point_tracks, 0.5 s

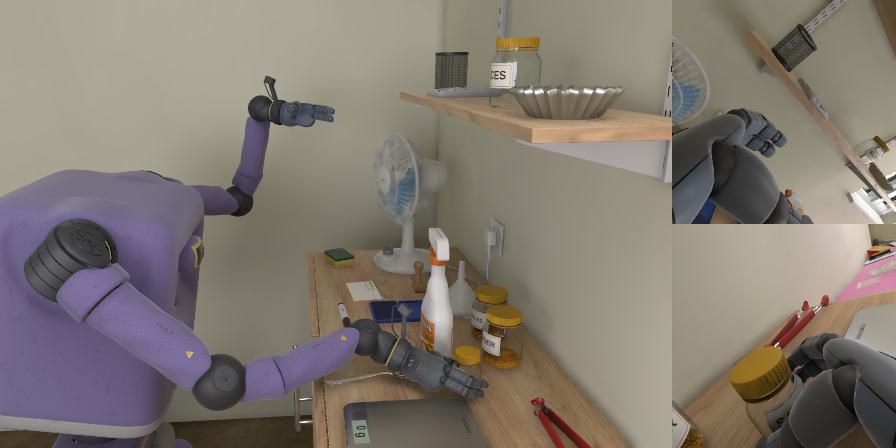R 244 285 1071, 85 33 40, 33 25 -91, 73, tips 17 -4 106, 26 84 106, 7 84 106. L -63 -275 1406, 25 27 -93, -96 -7 -28, 83, tips 17 11 104, 26 -92 107, 7 -92 107. Camera 597, -2 -96 -27
0: (414.0, 359.5, 1.023)
1: (452.0, 362.8, 1.114)
2: (478.6, 387.3, 1.029)
3: (0.017, -0.004, 0.106)
4: (0.026, 0.084, 0.106)
5: (0.007, 0.084, 0.106)
10: (300.1, 107.6, 1.518)
11: (289.3, 108.9, 1.392)
12: (329.6, 114.1, 1.420)
13: (0.017, 0.011, 0.104)
14: (0.026, -0.092, 0.107)
15: (0.007, -0.092, 0.107)

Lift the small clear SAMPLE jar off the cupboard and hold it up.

0: (413.9, 359.1, 1.023)
1: (453.2, 363.6, 1.109)
2: (477.0, 385.5, 1.034)
3: (0.017, 0.001, 0.106)
4: (0.026, 0.079, 0.106)
5: (0.007, 0.079, 0.106)
10: (305.0, 106.1, 1.490)
11: (292.2, 119.5, 1.378)
12: (328.5, 119.0, 1.392)
13: (0.017, 0.001, 0.107)
14: (0.026, -0.085, 0.109)
15: (0.007, -0.088, 0.108)
